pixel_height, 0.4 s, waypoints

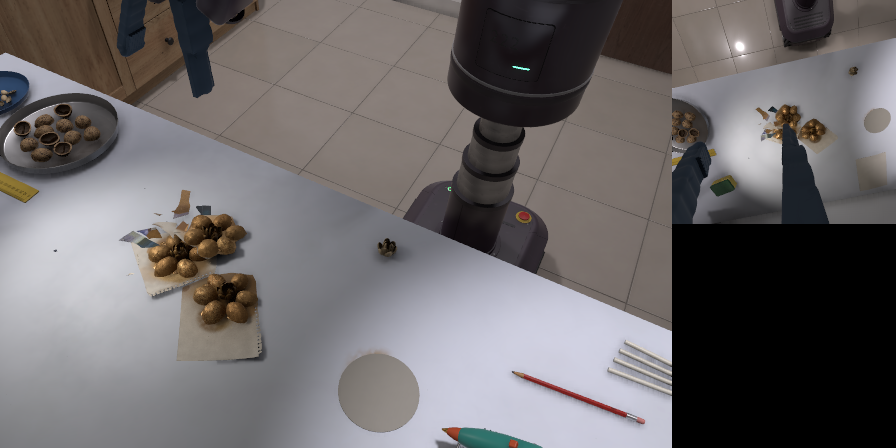R -187 446 630, 1 100 -3, 84 -3 -54, 116. Camera 718, 0 76 65, 100 0 0

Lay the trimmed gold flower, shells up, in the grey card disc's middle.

R222181143487513501500
